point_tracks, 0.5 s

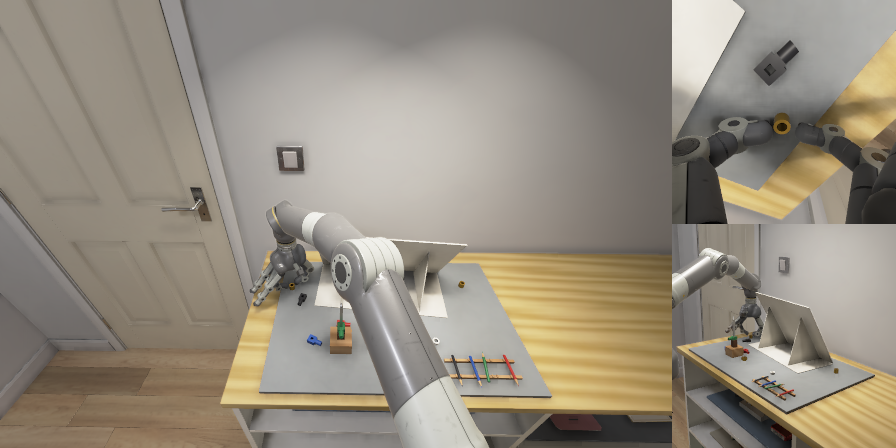R -153 209 972, -2 81 58, -88 27 -40, 23, tips 0 -24 158, 30 125 157, 0 22 160, -30 121 160. Base. Camera 1574, 0 -81 -59
0: (287.5, 258.0, 0.902)
1: (296.1, 281.7, 0.981)
2: (284.4, 286.1, 0.963)
3: (0.000, -0.024, 0.158)
4: (0.030, 0.125, 0.157)
5: (0.000, 0.022, 0.160)
6: (-0.030, 0.121, 0.160)
base: (0.000, 0.000, 0.000)

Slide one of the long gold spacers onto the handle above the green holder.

0: (287.8, 258.3, 0.903)
1: (294.0, 282.7, 0.978)
2: (286.6, 285.5, 0.967)
3: (0.000, -0.018, 0.158)
5: (0.000, 0.012, 0.160)
6: (-0.030, 0.124, 0.157)
